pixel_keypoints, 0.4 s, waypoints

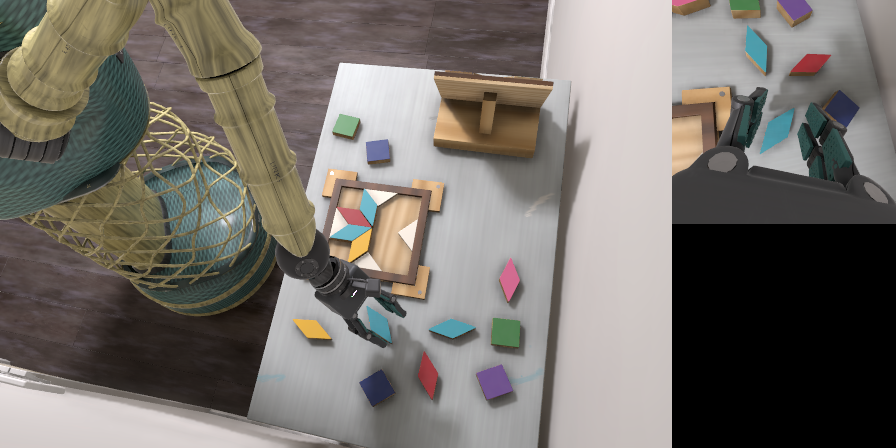R 84 179 1028, 60 58 56, -56 79 -22, 53. Camera 1077, -17 -37 -91

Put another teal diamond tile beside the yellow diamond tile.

R507598517551632513537663519
